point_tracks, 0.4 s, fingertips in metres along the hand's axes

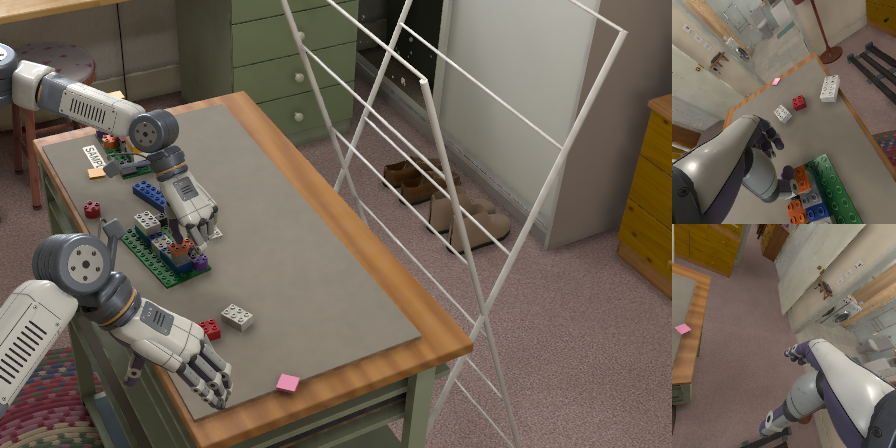R -200 199 1236, -4 79 61, 100 8 -5, 96, tips 15 -12 123, 21 106 124, 4 106 125, -13 107 122, -28 104 102. L -269 45 1787, -3 79 61, -67 -47 57, 15, tips 17 -24 109, 17 -66 108, 6 -43 74, -10 -41 66, -21 -39 60. Base. Camera 1214, 4 -79 -61
0: (169.5, 311.0, 1.163)
1: (130.4, 377.4, 1.239)
2: (221.5, 385.6, 1.233)
3 thumb: (0.015, -0.012, 0.123)
4 index: (0.021, 0.106, 0.124)
5 middle: (0.004, 0.106, 0.125)
6 ring: (-0.013, 0.107, 0.122)
7 little: (-0.028, 0.104, 0.102)
10: (183.0, 194.4, 1.713)
11: (181.3, 243.2, 1.797)
12: (192.5, 252.6, 1.777)
13 thumb: (0.017, -0.024, 0.109)
14 index: (0.017, -0.066, 0.108)
15 middle: (0.006, -0.043, 0.074)
16 ring: (-0.010, -0.041, 0.066)
17 little: (-0.021, -0.039, 0.060)
base: (0.000, 0.000, 0.000)

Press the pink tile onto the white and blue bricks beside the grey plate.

0: (171.0, 312.5, 1.163)
1: (131.6, 378.7, 1.239)
2: (222.8, 387.0, 1.234)
10: (215.0, 230.1, 1.653)
11: (208.4, 278.4, 1.737)
12: (227.6, 289.2, 1.716)
13 thumb: (0.016, -0.019, 0.107)
14 index: (0.016, -0.075, 0.107)
